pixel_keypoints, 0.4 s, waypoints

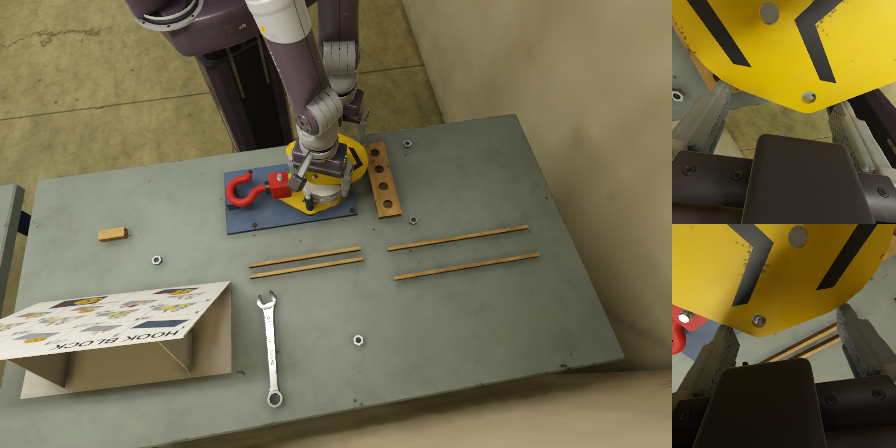R -30 -88 783, 0 41 91, 97 23 -11, 94. L 5 -210 839, 0 37 93, -97 -23 9, 94. Base. Camera 816, 0 -40 -92

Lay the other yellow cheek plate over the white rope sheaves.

R482384500461424501509442501 L498307491475356492523373489
